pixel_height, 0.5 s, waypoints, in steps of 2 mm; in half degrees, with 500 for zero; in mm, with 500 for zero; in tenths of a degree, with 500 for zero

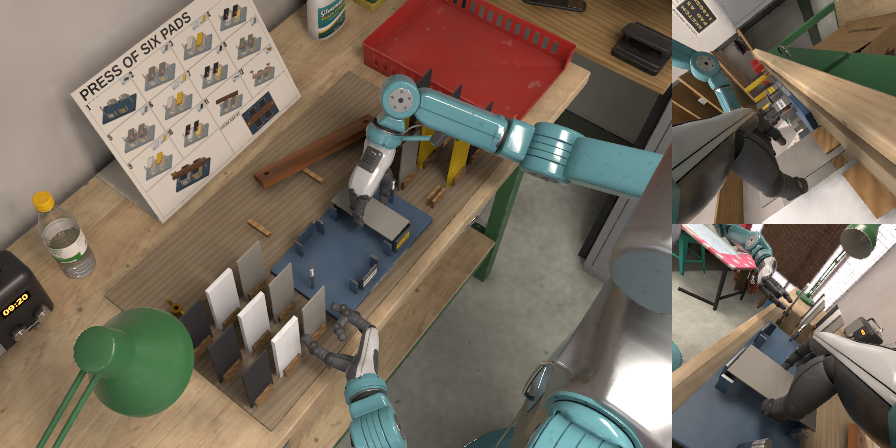R 60 1133 784, 5 99 -9, -64 -4 -77, 33, tips 16 13 124, 15 79 126, 6 44 68. L -24 1126 551, -77 15 62, -63 0 -78, 39, tips 15 -10 124, 15 -84 126, 6 -43 74. Base. Camera 2107, 0 83 55, 100 0 0

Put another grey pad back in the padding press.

R370218473500500500490t500507500i500493500m500500500 L316318491499501499499t500500500i500500500m500499501 B500499500
